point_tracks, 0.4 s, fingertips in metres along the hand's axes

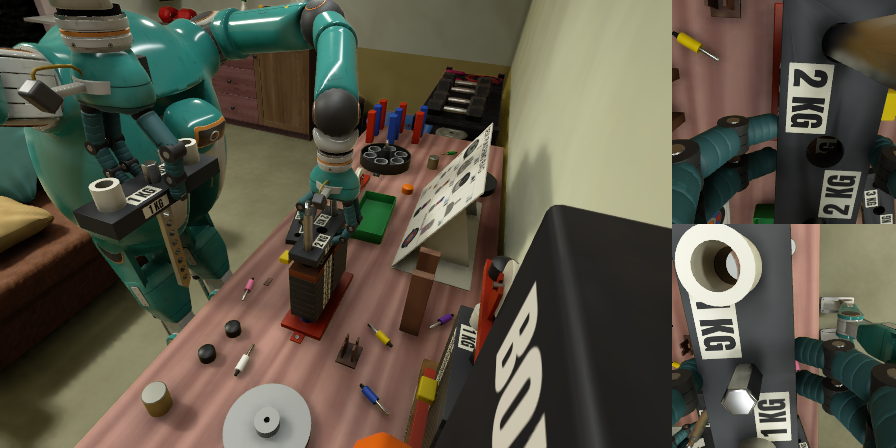R -238 -56 440, -4 81 58, -93 -25 28, 50, tips 0 -55 145, 12 12 145, -12 12 145. L -5 19 687, -2 80 59, -93 -24 29, 49, tips 0 57 143, 12 -9 145, -12 -9 144. Base. Camera 623, 4 -80 -60
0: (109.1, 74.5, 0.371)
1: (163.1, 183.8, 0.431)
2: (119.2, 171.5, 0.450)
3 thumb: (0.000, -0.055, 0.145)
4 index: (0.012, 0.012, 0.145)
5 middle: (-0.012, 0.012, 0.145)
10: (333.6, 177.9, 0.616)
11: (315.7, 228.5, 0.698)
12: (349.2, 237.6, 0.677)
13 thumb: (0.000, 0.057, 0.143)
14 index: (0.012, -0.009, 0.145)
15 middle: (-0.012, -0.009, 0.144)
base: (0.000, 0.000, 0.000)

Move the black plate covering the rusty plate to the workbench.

0: (106.7, 69.0, 0.369)
1: (157.1, 178.2, 0.430)
2: (122.6, 169.1, 0.446)
3 thumb: (0.000, -0.022, 0.142)
4 index: (0.012, -0.010, 0.134)
5 middle: (-0.012, -0.010, 0.133)
10: (334.2, 163.9, 0.601)
11: (319.0, 218.0, 0.680)
12: (346.0, 225.3, 0.665)
13 thumb: (0.000, 0.024, 0.141)
14 index: (0.012, 0.011, 0.134)
15 middle: (-0.012, 0.011, 0.133)
